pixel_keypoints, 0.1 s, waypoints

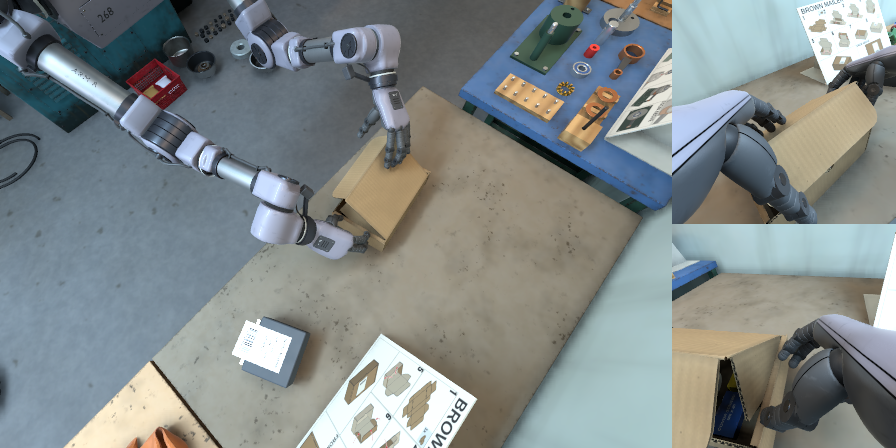R 39 9 759, 39 -21 89, 77 60 -19, 60, tips 15 9 125, 24 85 125, 5 84 125, -11 40 66, -27 37 60. L 98 -188 761, -23 62 75, -58 -71 40, 96, tips 15 12 123, 26 -106 124, 5 -107 125, -16 -107 122, -40 -102 103. Base. Camera 802, -5 -35 -93

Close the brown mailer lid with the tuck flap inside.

R495523506503491504526518506t499501501i500500500m500499500r500500500l500500499 L556320501524365501553407501t500499501i499504501m500501500r501501500l500501501 B500500500
